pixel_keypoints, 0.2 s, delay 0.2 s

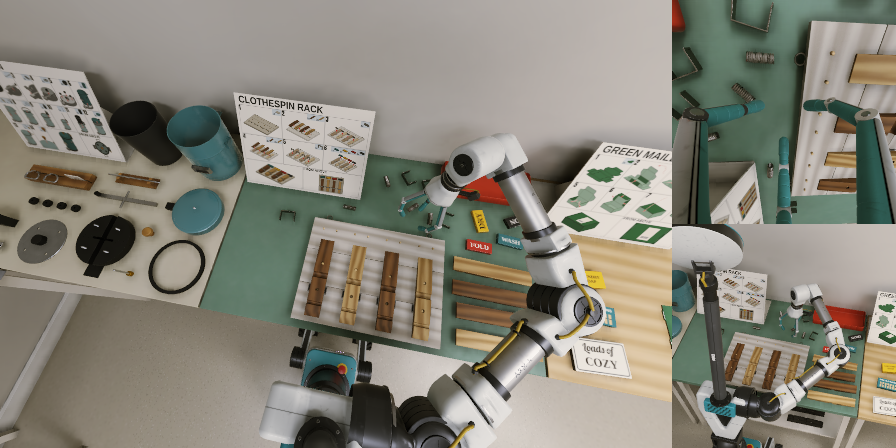R 249 -23 791, -14 39 91, -63 68 -39, 61, tips 0 -37 199, 32 19 199, -32 18 199. Base. Camera 1633, -1 -36 -93

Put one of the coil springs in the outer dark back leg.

R584431537579458525554463537t500499500i500500500m500500500 B500500500
